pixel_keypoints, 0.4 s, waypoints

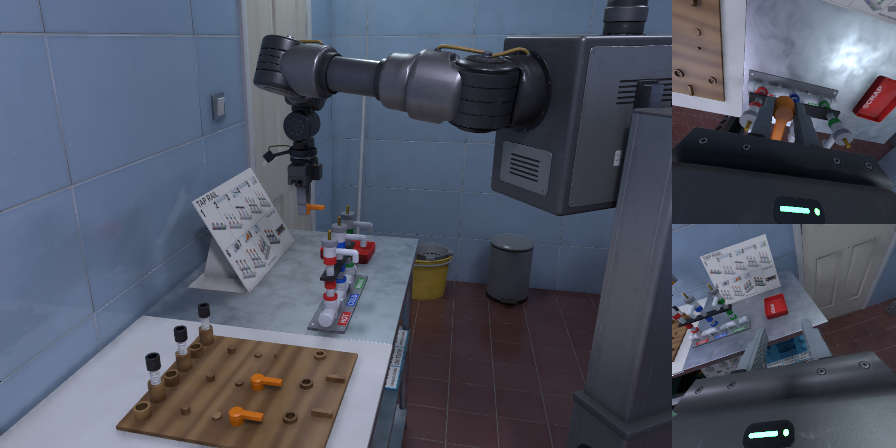R 474 -142 1573, -86 21 46, 39 -31 87, 48. L -79 -40 1337, 1 95 33, 23 -32 92, 27. Camera 682, -1 -94 -33

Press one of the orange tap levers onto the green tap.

R700412500 L500391576501455564500458583
